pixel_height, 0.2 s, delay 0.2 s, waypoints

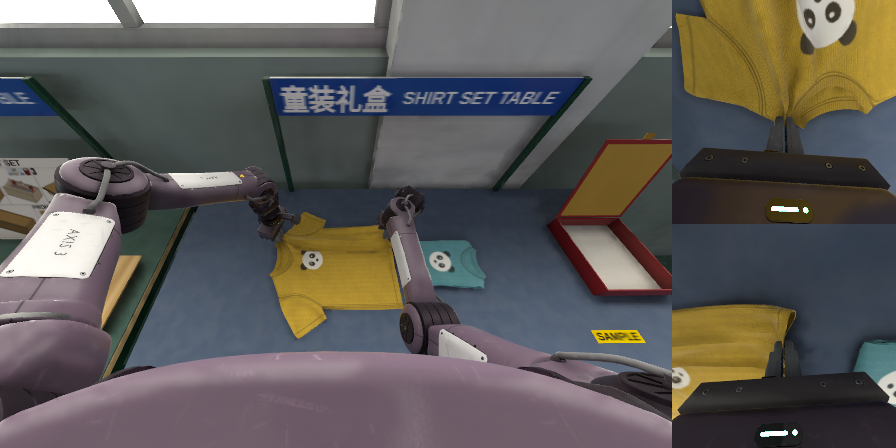R 186 692 440, -13 99 5, 99 13 0, 2. L -204 692 433, 0 100 5, -31 5 -95, 3. Base. Head 0 54. Camera 739, 0 82 58, 100 0 0

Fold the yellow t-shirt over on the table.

R387228081503501501498 L277230081506500500501 B500500500
